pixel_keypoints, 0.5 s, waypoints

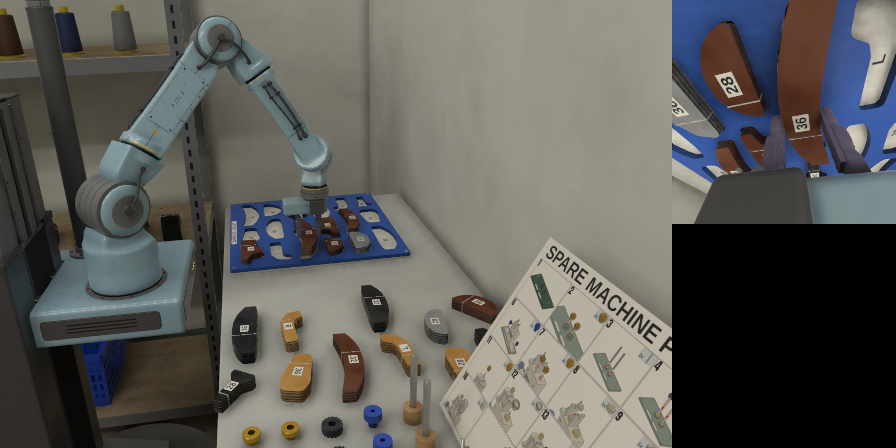R -50 17 1426, 2 93 37, -99 8 -15, 35. Base. Camera 1367, -3 -93 -37

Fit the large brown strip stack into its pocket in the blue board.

R478448504489516503470518504 B500500500
